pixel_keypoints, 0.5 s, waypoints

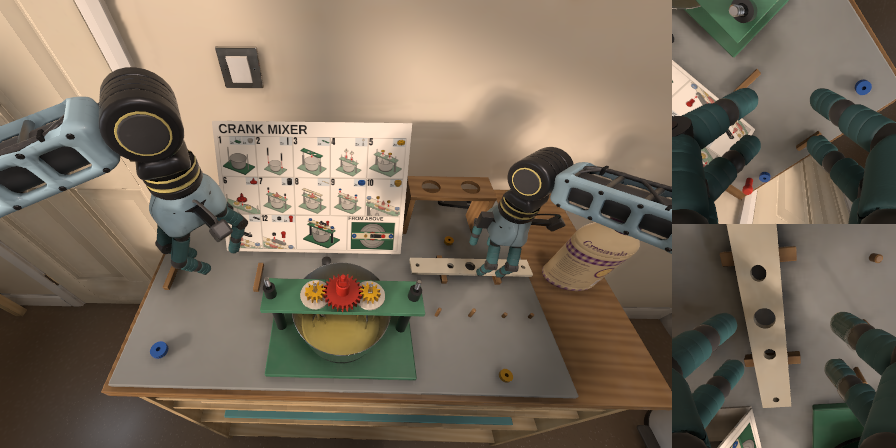R 312 65 655, 0 64 76, -9 76 -64, 60, tips 18 -38 131, 19 38 131, -19 38 131, -19 -38 131. L -185 37 471, 0 63 77, -69 56 -46, 33, tips 19 24 131, 19 -25 131, -19 -25 131, -19 25 131. Base. Head 0 50. Camera 1499, 0 -64 -77

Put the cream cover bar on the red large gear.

R658497574632526565642575564t500501500i500500500r500500500 L229429508261533505301505504t500501500i500500500m500500500r500500500 B500500500
